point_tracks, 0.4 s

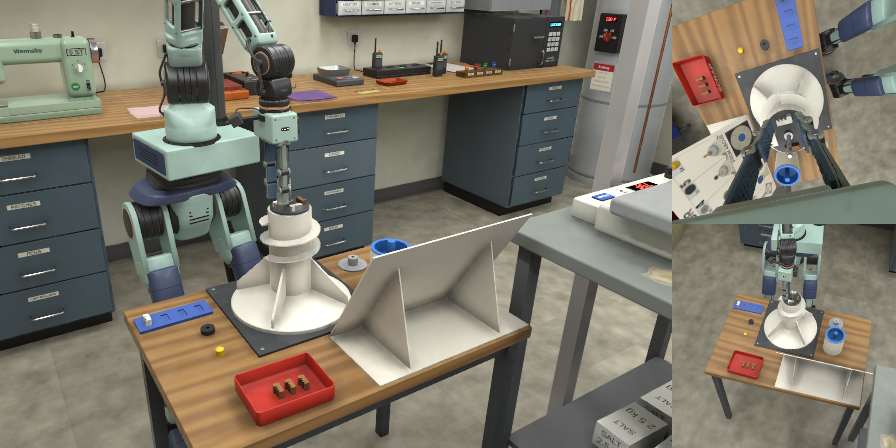R -129 -70 1279, -1 92 39, -52 -34 78, 40. Base. Camera 737, 1 -92 -40
0: (274.6, 138.1, 1.232)
1: (282.4, 195.4, 1.256)
2: (270.5, 187.3, 1.303)
base: (0.000, 0.000, 0.000)

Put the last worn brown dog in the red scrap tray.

0: (295.0, 129.6, 1.250)
1: (302.3, 186.2, 1.274)
2: (289.8, 178.5, 1.321)
